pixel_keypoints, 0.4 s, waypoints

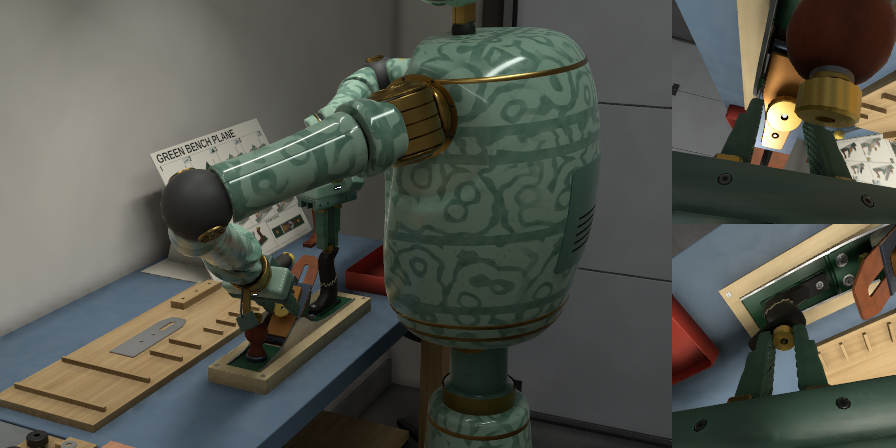R -16 32 1845, -1 96 29, -66 21 -72, 18. L -94 142 1718, 33 47 82, -91 -8 41, 38. Base. Camera 1616, 0 -95 -30

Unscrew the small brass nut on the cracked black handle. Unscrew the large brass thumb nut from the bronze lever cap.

R491432502489523499492528504 L418576500442615496447627503 B500500500
